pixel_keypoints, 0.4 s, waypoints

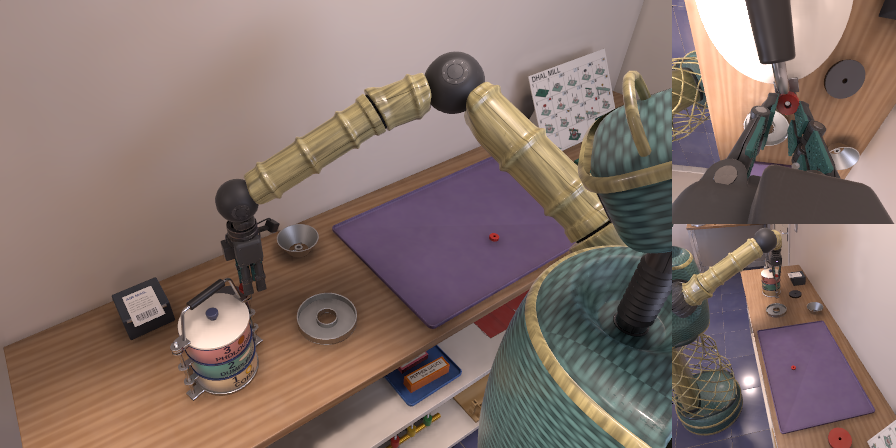R -191 129 1209, 3 76 64, -40 -58 71, 25. Base. Camera 1087, -3 -76 -65

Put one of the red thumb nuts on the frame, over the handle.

R409529500416592506416581494 B500500500
